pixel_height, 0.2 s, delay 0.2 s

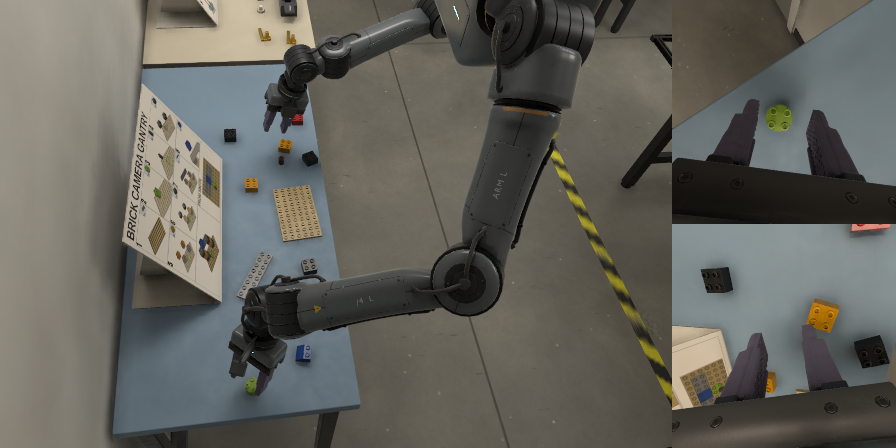R -80 1035 1033, -30 95 -1, 93 29 22, 36. L -89 1062 377, -19 94 -29, -83 1 56, 48. Base. Camera 1127, 6 82 58, 100 -7 0

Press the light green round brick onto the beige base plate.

R278130083506467505500 L248379063499498501500 B500500500
